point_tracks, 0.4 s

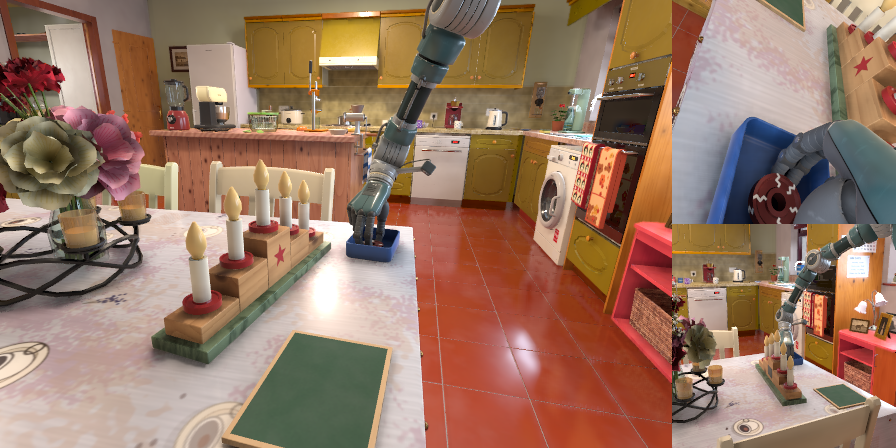R 80 44 797, -2 96 29, -55 23 -80, 43, tips 16 15 125, 24 73 126, 6 73 125, -10 42 56, -22 42 51. Base. Camera 297, 2 -95 -30
0: (373.2, 190.3, 0.762)
1: (377.0, 238.8, 0.822)
2: (363.8, 246.5, 0.771)
3: (0.016, 0.015, 0.125)
4: (0.024, 0.073, 0.126)
5: (0.006, 0.073, 0.125)
6: (-0.010, 0.042, 0.056)
7: (-0.022, 0.042, 0.051)
base: (0.000, 0.000, 0.000)

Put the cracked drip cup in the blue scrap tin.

0: (373.6, 187.0, 0.760)
1: (377.8, 235.5, 0.823)
2: (363.1, 243.8, 0.766)
3: (0.016, 0.011, 0.124)
4: (0.024, 0.077, 0.126)
5: (0.006, 0.077, 0.125)
6: (-0.010, 0.042, 0.057)
